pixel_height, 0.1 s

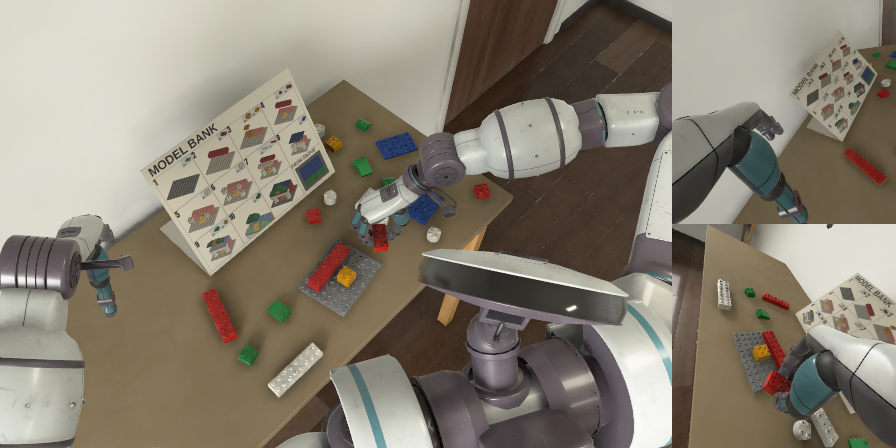R 94 1152 726, 1 100 -1, -99 1 -11, 25, tips 22 35 153, 30 81 154, 6 81 154. L -398 908 501, -1 100 0, 27 0 -96, 119, tips 22 14 152, 30 -130 154, 6 -130 154. Base. Camera 1240, 0 84 55, 100 0 0

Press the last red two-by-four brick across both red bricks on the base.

R363239092501523501485t502527492i500482494m500491497 L105270332500500500500 B500500500
